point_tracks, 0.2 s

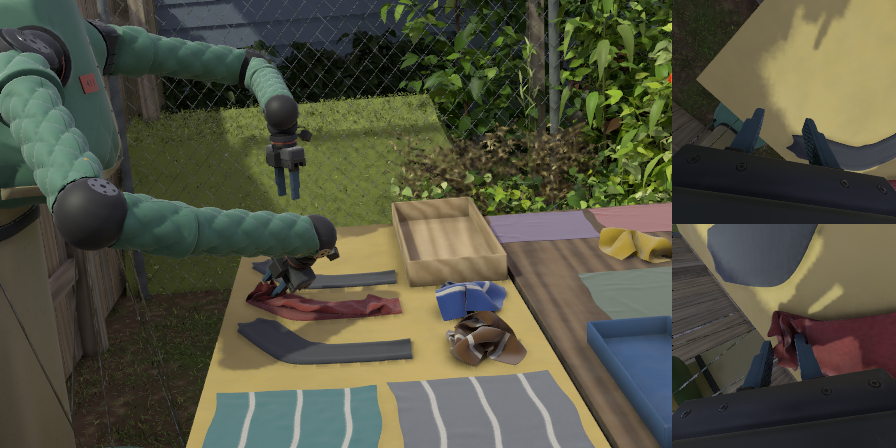R -138 132 1969, -46 52 72, 50 82 -27, 29. L -121 -79 2315, 7 96 28, 61 18 -77, 50. Base. Camera 679, -8 -96 -27
0: (295.3, 257.0, 1.882)
1: (266.2, 274.6, 1.976)
2: (276.9, 293.5, 1.962)
10: (283.4, 145.6, 2.281)
11: (295.5, 193.9, 2.287)
12: (279.9, 189.8, 2.342)
base: (0.000, 0.000, 0.000)

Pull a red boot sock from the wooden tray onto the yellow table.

0: (297.4, 249.8, 1.871)
1: (268.8, 270.2, 1.964)
2: (282.4, 291.7, 1.946)
10: (283.4, 145.6, 2.281)
11: (295.4, 193.9, 2.288)
12: (279.8, 189.8, 2.342)
